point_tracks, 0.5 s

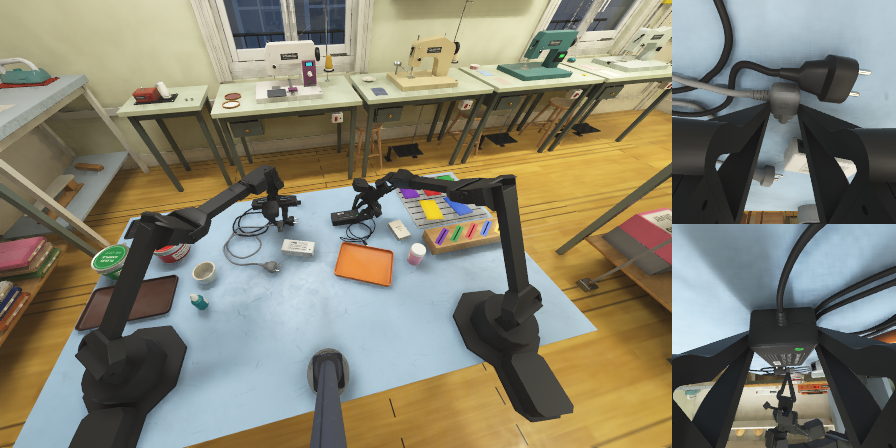R 73 -34 882, -64 60 49, 20 74 -65, 48. L -209 -3 832, 3 79 61, 99 -10 8, 25. Camera 665, 0 -65 -76
0: (375.6, 194.2, 0.823)
1: (351.4, 208.4, 0.904)
2: (355.7, 220.6, 0.860)
10: (272.4, 194.3, 0.759)
11: (284.9, 221.7, 0.834)
12: (272.7, 222.9, 0.830)

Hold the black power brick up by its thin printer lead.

0: (379.3, 189.4, 0.753)
1: (353.1, 204.8, 0.835)
2: (356.8, 217.3, 0.794)
10: (266.1, 187.2, 0.693)
11: (283.1, 215.6, 0.773)
12: (272.2, 220.5, 0.759)
